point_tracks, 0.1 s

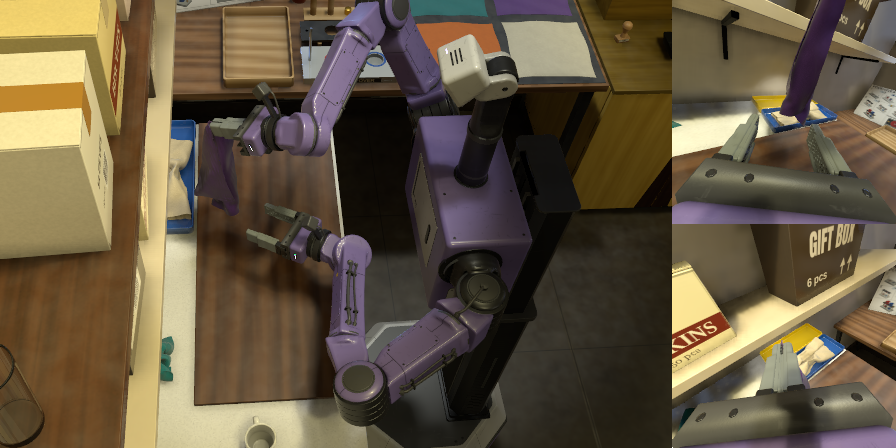R -231 -191 1592, -86 -13 50, 43 -72 55, 2. L -159 -3 1718, -90 -33 30, 44 -71 55, 68. Base. Camera 1540, 6 -59 -81
0: (267.7, 130.7, 1.533)
1: (215.3, 130.1, 1.586)
2: (221.0, 122.8, 1.599)
10: (310.5, 240.6, 1.682)
11: (270.6, 207.4, 1.742)
12: (250.3, 236.6, 1.694)
base: (0.000, 0.000, 0.000)

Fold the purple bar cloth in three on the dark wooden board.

0: (267.6, 130.6, 1.533)
1: (215.1, 130.3, 1.586)
2: (221.1, 122.5, 1.599)
10: (297.2, 230.8, 1.696)
11: (258.1, 198.2, 1.756)
12: (237.6, 226.8, 1.708)
